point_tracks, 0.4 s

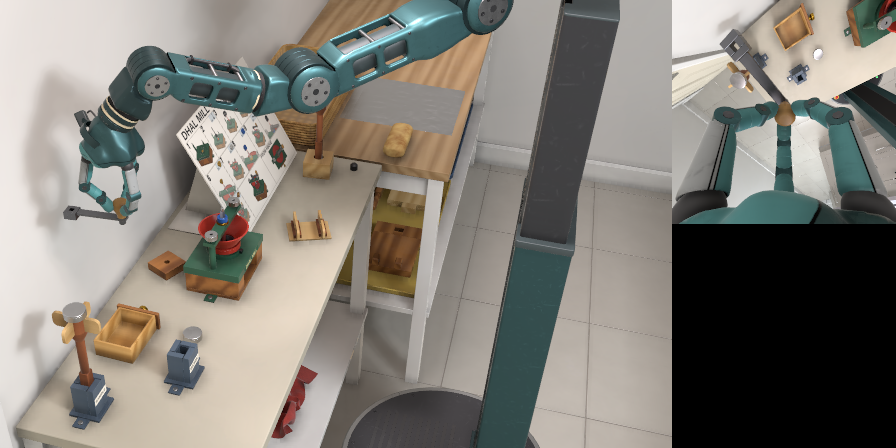R -358 -34 1446, -4 81 58, 97 -10 20, 17, tips 0 -16 151, 16 9 152, -14 8 151. Base. Camera 1229, 4 -81 -58
0: (110.7, 139.4, 1.375)
1: (107.0, 203.4, 1.442)
2: (130.2, 201.2, 1.449)
3: (0.000, -0.016, 0.151)
4: (0.016, 0.009, 0.152)
5: (-0.014, 0.008, 0.151)
base: (0.000, 0.000, 0.000)

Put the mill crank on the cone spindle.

0: (120.6, 131.6, 1.412)
1: (110.7, 192.7, 1.482)
2: (145.0, 193.9, 1.483)
3: (0.000, 0.019, 0.126)
4: (-0.027, -0.016, 0.107)
5: (0.027, -0.015, 0.109)
